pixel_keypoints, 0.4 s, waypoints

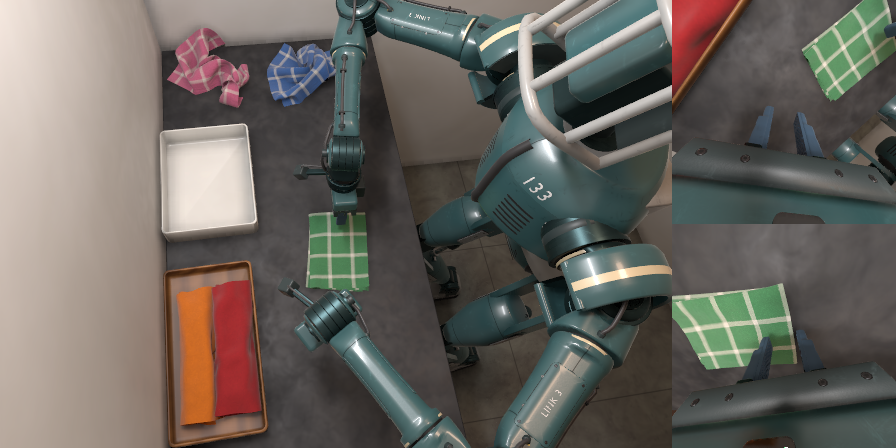R 8 -28 1142, -4 49 87, -11 -87 48, 35. L -16 182 964, -3 22 98, 78 -60 16, 30. Camera 1063, 6 -42 -91

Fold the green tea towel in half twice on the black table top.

R505440516502499515500471513
